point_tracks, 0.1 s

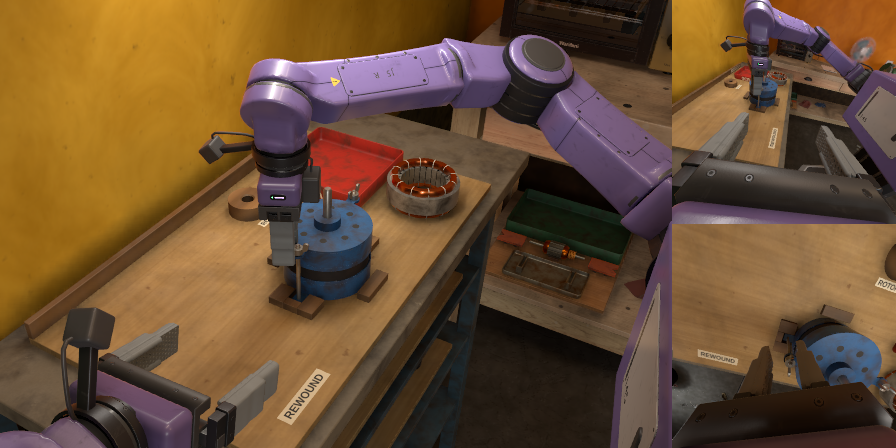R -66 28 934, -1 81 59, 5 -59 81, 34. L -105 119 622, 44 -27 86, 89 25 -38, 94. Camera 682, 2 -81 -58
0: (281.0, 165.5, 0.863)
1: (282.0, 257.7, 0.912)
2: (286.3, 232.2, 0.956)
10: (116.4, 431.8, 0.519)
11: (269.8, 382.5, 0.600)
12: (160.8, 339.4, 0.643)

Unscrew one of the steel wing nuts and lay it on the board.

0: (271.9, 172.0, 0.850)
1: (273.2, 265.1, 0.899)
2: (278.0, 238.9, 0.943)
10: (116.4, 431.9, 0.518)
11: (269.9, 382.5, 0.600)
12: (160.9, 339.4, 0.643)
